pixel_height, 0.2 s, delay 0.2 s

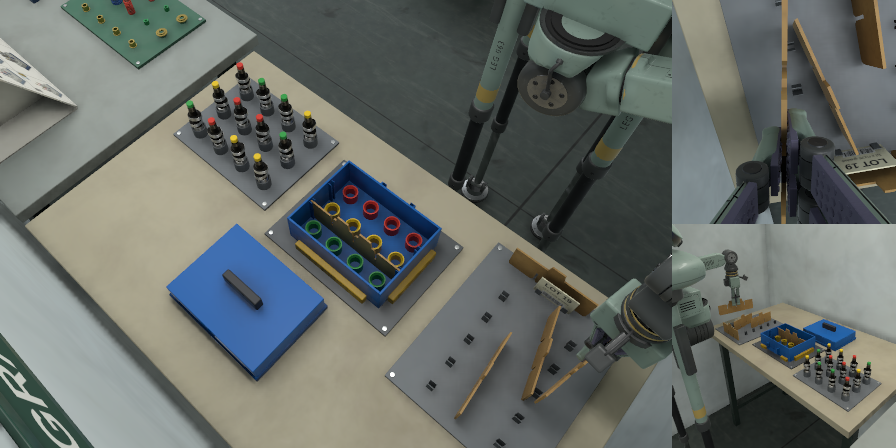R 343 753 202, 0 100 0, -59 0 81, 2. Base. Camera 890, -2 88 47, 100 2 0

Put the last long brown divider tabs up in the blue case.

R553310161501533500498 B500500500
